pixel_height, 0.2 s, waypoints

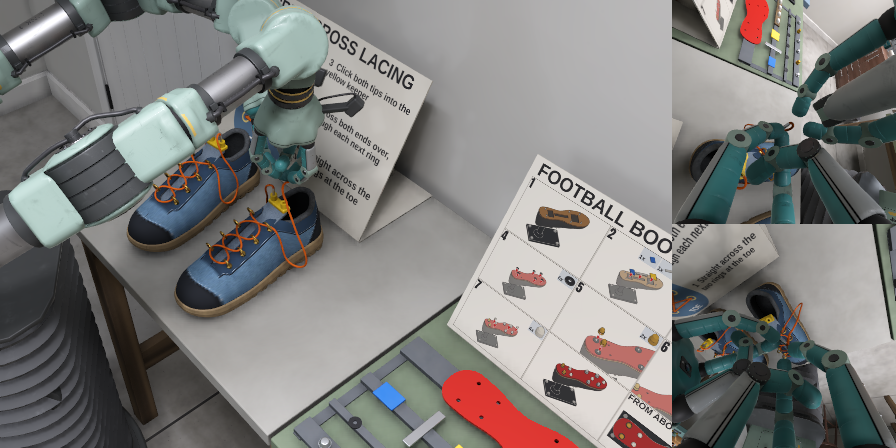R -69 765 902, -8 98 16, -29 13 -95, 21, tips 0 28 103, 12 7 147, -12 7 146. L -70 785 922, 21 60 -77, -11 -77 -63, 13, tips 0 -28 103, 5 -6 145, -5 -6 145. Base. Camera 1000, 0 70 72, 100 0 0

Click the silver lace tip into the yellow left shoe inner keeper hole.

R286168235500500500499t500500498i499500500m500500500 L287174207518523503506t500500500i488504492m512504492 B500500500
